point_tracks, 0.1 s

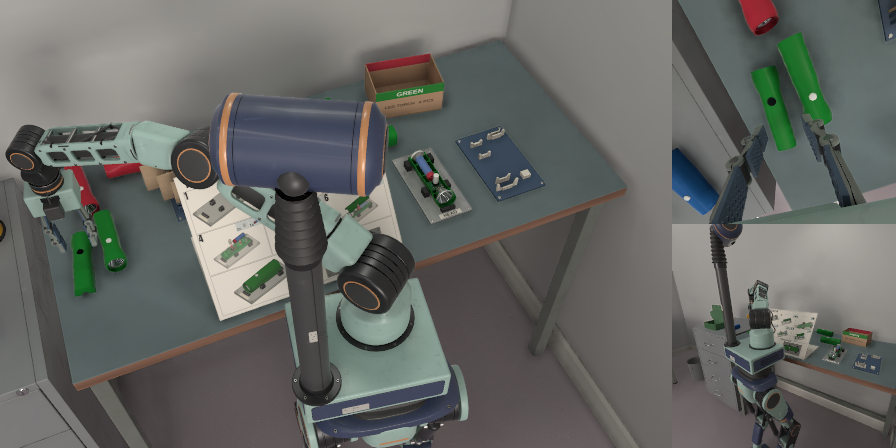R -560 33 1583, 3 62 78, 97 -21 13, 53. Base. Camera 1355, -3 -62 -79
0: (57.0, 202.7, 1.488)
1: (58.2, 242.0, 1.578)
2: (92.5, 234.8, 1.587)
base: (0.000, 0.000, 0.000)

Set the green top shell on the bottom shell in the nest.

0: (54.0, 209.5, 1.494)
1: (54.8, 248.1, 1.584)
2: (89.1, 241.1, 1.594)
